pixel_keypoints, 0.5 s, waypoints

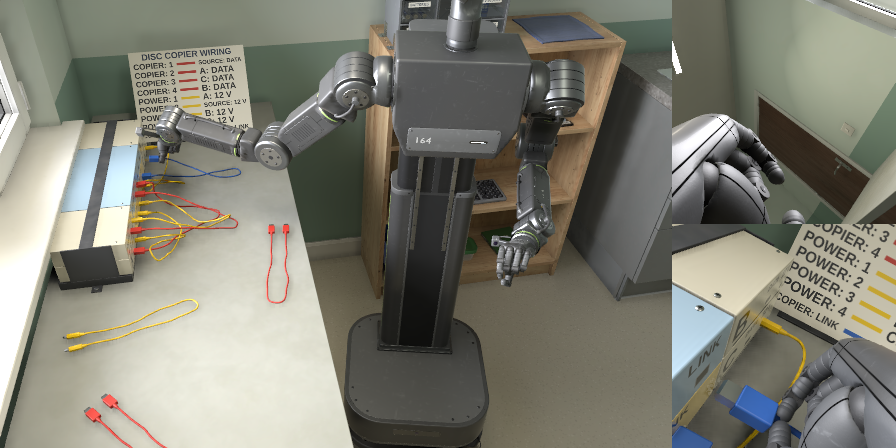R -499 -182 1712, -29 79 55, -15 -60 79, 0, tips 14 31 90, 16 43 91, 6 38 53, -8 35 47, -18 35 43. L 341 121 1229, -33 88 -33, 42 45 79, 13, tips 14 -22 91, 14 -57 91, 5 -37 62, -9 -34 56, -18 -33 50. Base. Camera 1783, 1 -79 -62

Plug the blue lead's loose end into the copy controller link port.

R328349498321408496322399500t503516490i503486490m500500500r500499501l500500500 L677510500665592502662582498t500501500i500500500m500500499r500500500l500500500 B500500500
